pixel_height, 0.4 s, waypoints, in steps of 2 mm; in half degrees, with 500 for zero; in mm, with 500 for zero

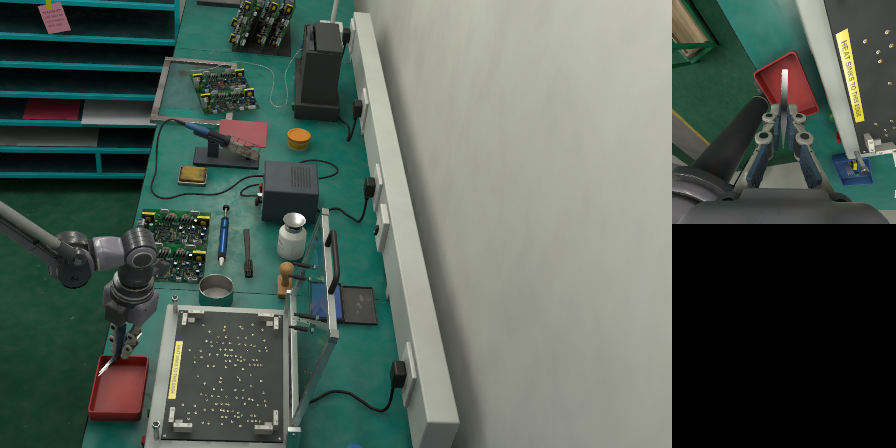R -240 1027 880, -15 99 2, 90 15 -41, 7. Camera 1911, 8 63 78, 99 -13 0

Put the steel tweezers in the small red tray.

R121361420500501501493
